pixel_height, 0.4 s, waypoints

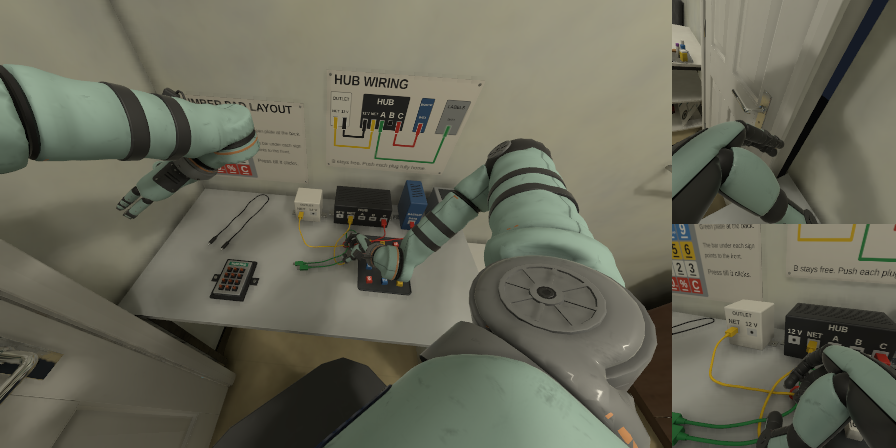R 44 558 393, -67 74 11, 14 -2 99, 17, tips 13 18 90, 14 60 92, 5 36 62. L -327 266 316, -74 51 45, 38 -24 89, 81, tips 13 10 103, 18 -89 104, 3 -90 105. Base. Head -32 44. Camera 623, 3 74 67, 100 -4 0

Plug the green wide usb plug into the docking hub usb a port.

R332258040497472498501t500500500i500500500m500500499 L146186356500500500500t500500500i500500500m500500500 B500500500
